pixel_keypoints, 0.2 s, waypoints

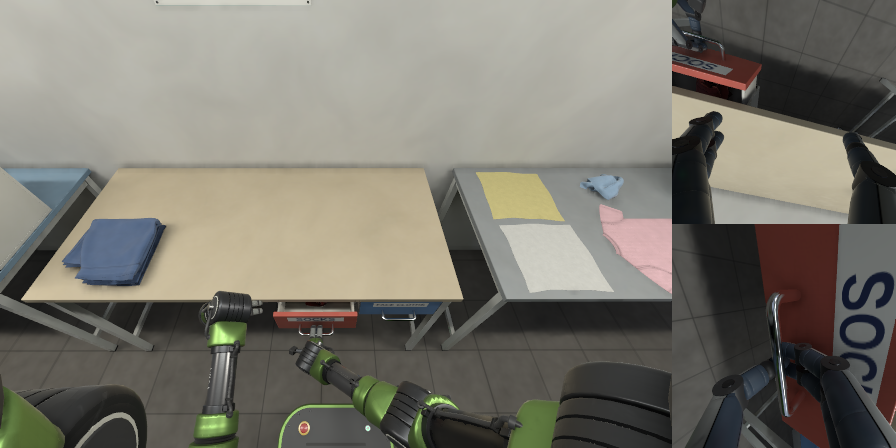R -69 393 1010, -1 -25 97, 0 -97 -25, 0, tips 0 -3 143, 12 2 145, -12 2 145. L -306 265 830, 0 28 96, -98 17 -5, 126, tips 0 75 145, 12 -74 146, -12 -74 146. Base. Head 0 52. Camera 1697, 0 -62 -78

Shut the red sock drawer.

R478685510481657510480646507t500499500i500502500m500503500 L382631500375636500423622500i500500500m500500500 B500500500 E501500
